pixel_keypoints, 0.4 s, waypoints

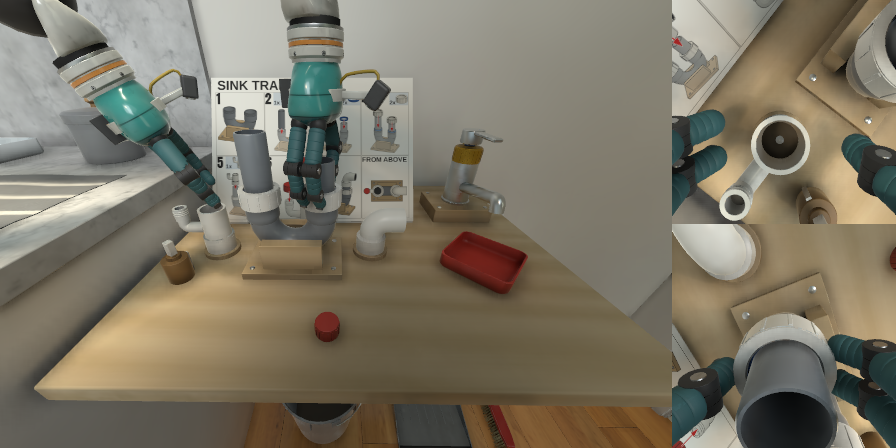R -21 -51 336, 0 86 51, -33 48 -81, 50, tips 0 -34 145, 12 33 147, -12 33 147. L -200 -54 364, 35 67 66, 57 41 -71, 68, tips 0 43 145, 12 -42 146, -12 -42 146. Base. Head 1 31. Camera 256, 0 -86 -51

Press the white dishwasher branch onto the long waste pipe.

R481300500496437476472454528t500518495i500485497m500485497 L299332499375461494365433504i500500500 B500500500 E500500
